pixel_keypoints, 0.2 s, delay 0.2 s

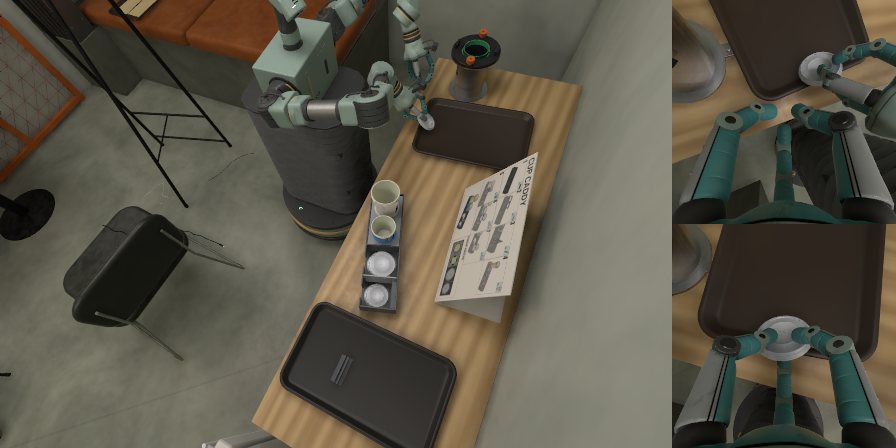R 327 -411 1359, 74 41 54, -49 87 1, 20, tips 0 -17 146, 16 9 147, -15 9 146. L 331 -545 1364, 37 77 52, -33 63 -70, 20, tips 0 18 147, 15 -9 147, -15 -9 146. Base. Camera 1130, -15 -44 -89

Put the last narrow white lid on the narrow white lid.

R566307496588332496584341496t500502499i496498499m502499499 L577237500584288500586283500t500500499i500500500m500500500 B500500500
